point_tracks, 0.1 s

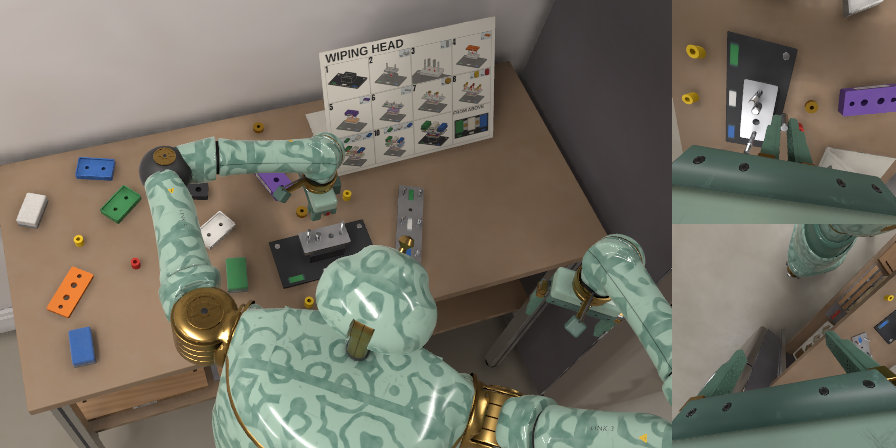R 395 162 1338, -9 50 86, -95 -30 7, 110. L -46 -26 1642, -9 49 87, -31 -84 44, 11. Base. Camera 1506, 9 -50 -86
0: (590.4, 287.3, 1.235)
1: (601.1, 328.8, 1.334)
2: (527.7, 305.3, 1.343)
10: (317.4, 180.1, 1.538)
11: (311.3, 204.6, 1.649)
12: (315.6, 216.8, 1.635)
base: (0.000, 0.000, 0.000)

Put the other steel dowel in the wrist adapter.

0: (590.4, 287.4, 1.235)
1: (601.0, 328.8, 1.334)
2: (527.7, 305.3, 1.343)
10: (333.8, 192.7, 1.532)
11: (327.7, 218.9, 1.641)
12: (330.7, 226.8, 1.632)
